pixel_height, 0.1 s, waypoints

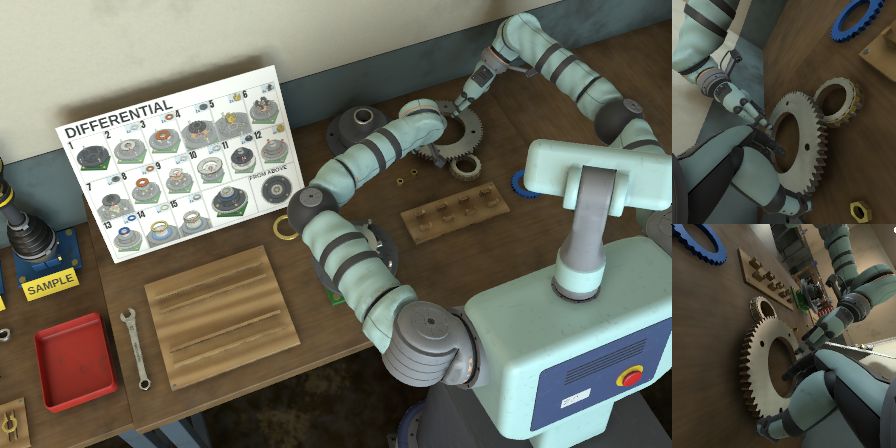R 275 1143 1015, -25 95 16, -66 -5 -75, 36, tips 13 6 105, 13 73 105, 5 36 62. L 181 1138 909, -24 96 17, -66 -3 -75, 37, tips 13 -5 105, 13 -73 105, 6 -36 62. Base. Camera 1180, -1 85 52, 100 1 0

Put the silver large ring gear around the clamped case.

R461107030500501500499t500500500i500500500m500500501 L423142035500500500499t500500500i500500500m500500500 B500500500
